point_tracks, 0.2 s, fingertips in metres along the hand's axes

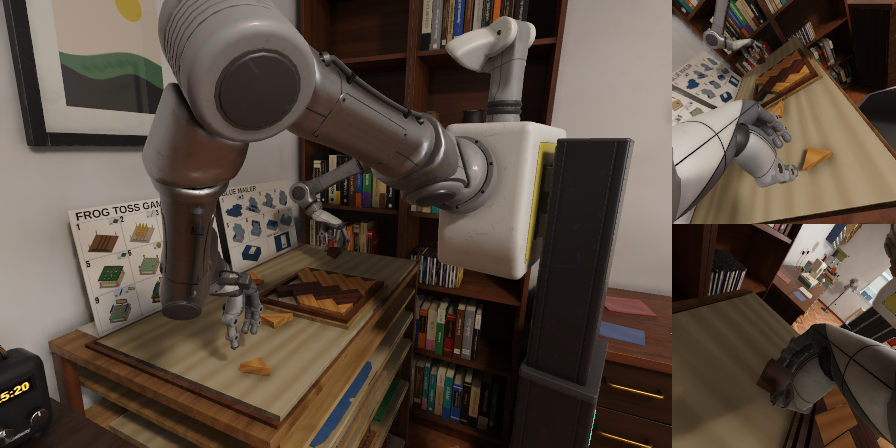R -6 87 1285, 3 98 21, 96 3 -27, 39, tips 14 23 134, 26 78 135, 7 78 135, -12 47 60. L -181 213 688, -1 97 25, -24 24 -94, 36, tips 14 -24 134, 26 -77 135, 7 -76 135, -11 -44 71. Base. Camera 449, 1 -98 -22
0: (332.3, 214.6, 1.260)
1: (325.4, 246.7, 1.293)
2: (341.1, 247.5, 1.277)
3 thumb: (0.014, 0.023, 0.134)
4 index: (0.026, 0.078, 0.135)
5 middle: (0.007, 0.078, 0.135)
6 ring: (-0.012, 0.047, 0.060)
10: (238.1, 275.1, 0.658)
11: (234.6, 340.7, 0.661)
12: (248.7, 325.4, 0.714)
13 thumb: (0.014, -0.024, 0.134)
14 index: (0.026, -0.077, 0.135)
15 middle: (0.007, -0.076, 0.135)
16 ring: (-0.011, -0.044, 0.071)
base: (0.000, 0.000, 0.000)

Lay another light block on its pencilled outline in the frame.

0: (323.3, 217.5, 1.212)
1: (318.7, 250.6, 1.247)
2: (329.5, 252.1, 1.225)
3 thumb: (0.015, 0.042, 0.130)
4 index: (0.025, 0.069, 0.134)
5 middle: (0.007, 0.068, 0.132)
6 ring: (-0.011, 0.047, 0.060)
10: (238.1, 275.1, 0.658)
11: (234.5, 340.8, 0.661)
12: (248.7, 325.4, 0.714)
13 thumb: (0.015, -0.024, 0.135)
14 index: (0.026, -0.076, 0.135)
15 middle: (0.007, -0.077, 0.135)
16 ring: (-0.011, -0.043, 0.070)
